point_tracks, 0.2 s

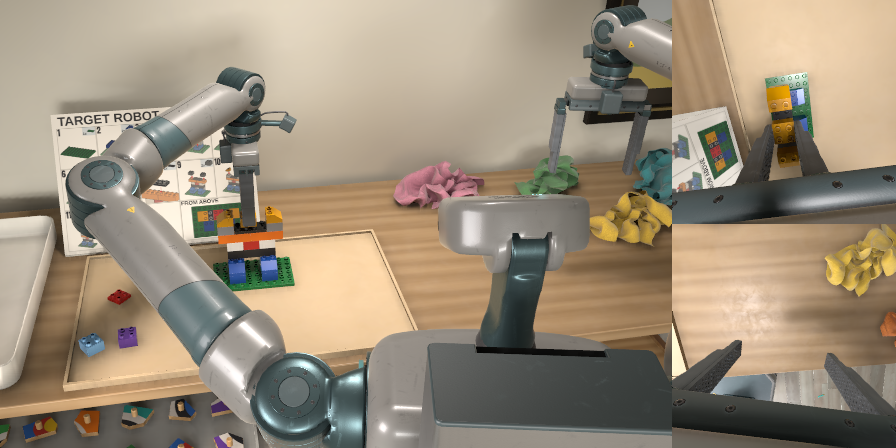R 477 -109 1342, -1 86 52, 100 3 -3, 128. L -172 -18 1406, -1 85 52, 17 51 -84, 30. Base. Camera 859, 1 -86 -52
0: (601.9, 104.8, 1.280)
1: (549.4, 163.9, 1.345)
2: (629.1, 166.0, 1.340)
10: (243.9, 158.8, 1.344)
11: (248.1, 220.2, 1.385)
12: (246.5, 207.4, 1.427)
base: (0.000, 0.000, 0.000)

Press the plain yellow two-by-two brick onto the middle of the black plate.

0: (601.9, 104.8, 1.280)
1: (549.3, 163.9, 1.345)
2: (629.0, 166.0, 1.340)
10: (245.8, 161.1, 1.347)
11: (249.5, 218.4, 1.401)
12: (248.8, 213.1, 1.418)
